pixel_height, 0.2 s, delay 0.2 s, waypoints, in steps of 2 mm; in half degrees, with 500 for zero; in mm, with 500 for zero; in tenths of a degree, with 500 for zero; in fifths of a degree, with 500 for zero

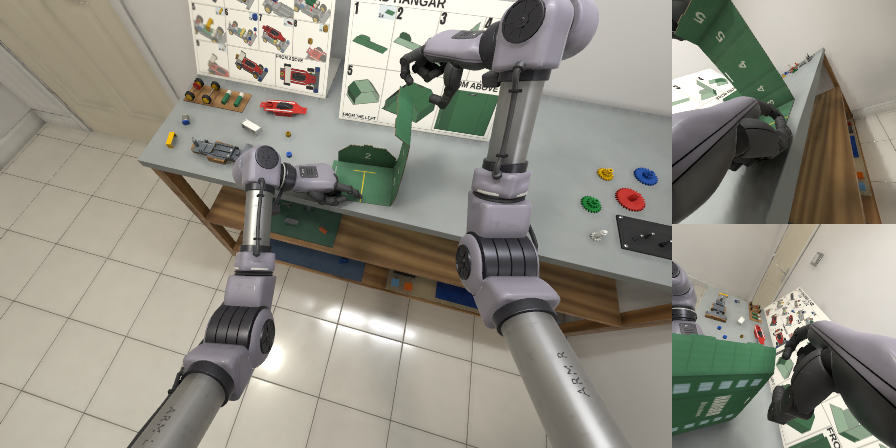R 163 392 474, -20 97 11, -69 -23 69, 25, tips 16 19 109, 23 73 110, 5 44 75, -11 40 66, -27 38 59. L -2 638 374, 39 92 0, -90 38 -20, 0, tips 33 -78 95, 26 -110 121, 5 -40 64, -11 -37 59, -27 -36 55. Base. Head -3 64. Camera 1401, 0 90 44, 100 0 0

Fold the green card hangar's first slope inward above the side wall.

R419108485501508515501t499501500i500500500m500500500r500500500l500500500 L334203379499500502500t500500499i499511503m500500500r500501501l500500500 B500500500 E496500
